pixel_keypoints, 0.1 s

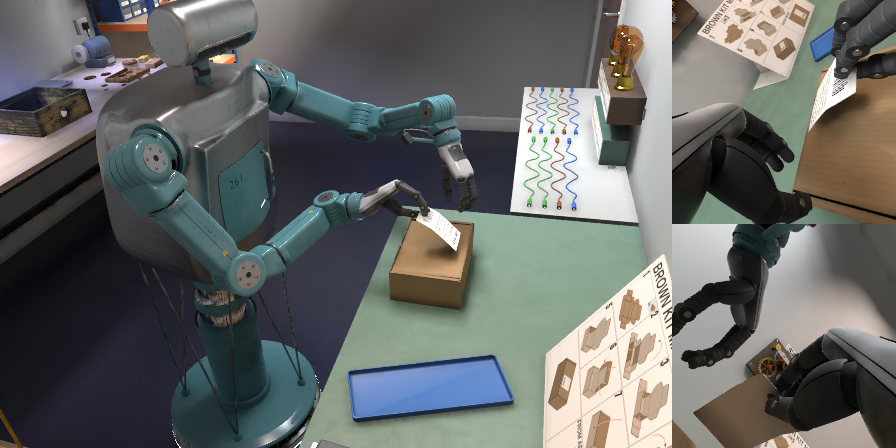R 195 -27 1258, 85 50 -18, 35 -78 -51, 0, tips 16 42 124, 21 53 124, 4 51 125. L 287 -53 1334, 8 85 52, -45 -44 78, 36, tips 15 -21 124, 21 -72 126, 4 -72 125. Base. Camera 1582, -8 -85 -52

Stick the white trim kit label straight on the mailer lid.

R539443501583487501587477501t501511497i499493497m500496498 L620397500612460498624472502t500500500i500500500m500500500 B500500500
